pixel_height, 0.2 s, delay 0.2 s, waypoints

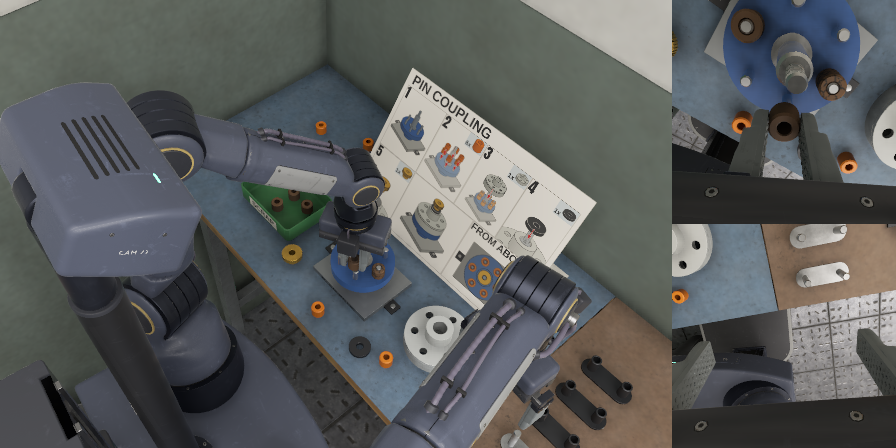R 208 856 373, 0 100 0, 57 0 -82, 110. L 30 1013 670, 0 100 0, 94 0 -35, 23. Base. Camera 1133, 0 80 59, 100 0 0

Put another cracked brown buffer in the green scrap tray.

R494382277500500500500 L338249126500500500487 B501500499
